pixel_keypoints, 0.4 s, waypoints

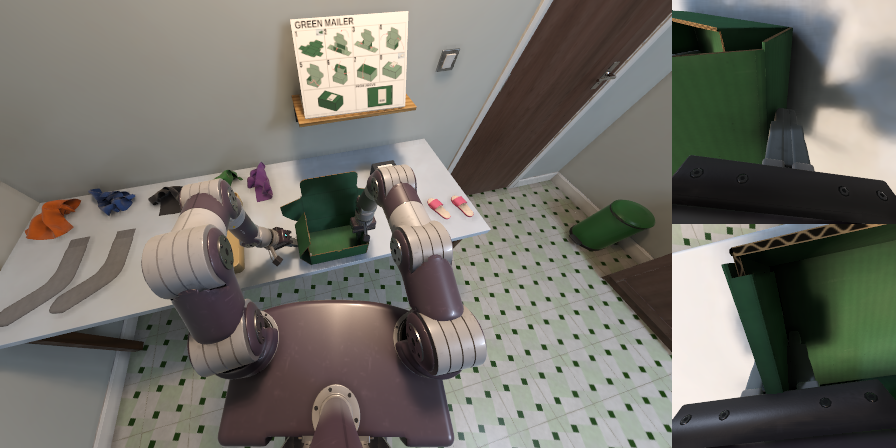R 108 50 979, 0 54 84, -97 19 -12, 13. L -161 77 903, 52 18 84, -83 36 44, 0. Base. Head 0 57. Camera 1650, 0 -54 -84

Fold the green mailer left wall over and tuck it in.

R526493501525515500521517501 L434515480452527488463519466 B500500500 E501500
